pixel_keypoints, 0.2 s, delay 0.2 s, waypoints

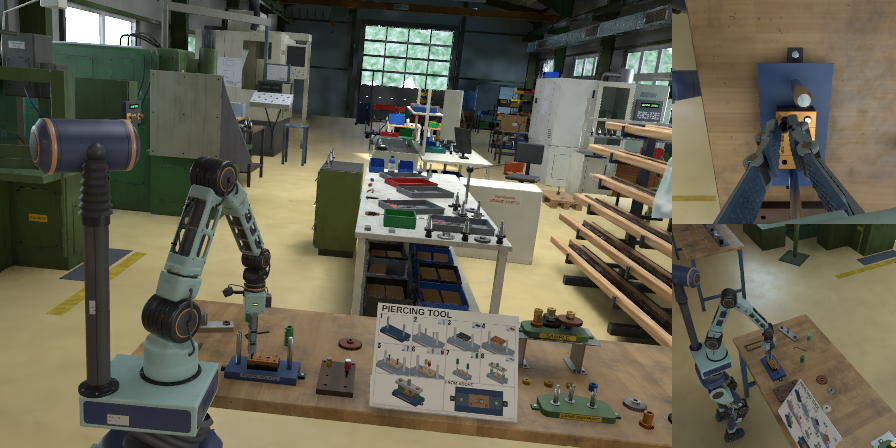R -256 371 1835, -7 97 23, -19 -24 95, 11. Base. Camera 906, 8 -97 -23

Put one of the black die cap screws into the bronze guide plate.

R417628501416686504416681498 B500501500
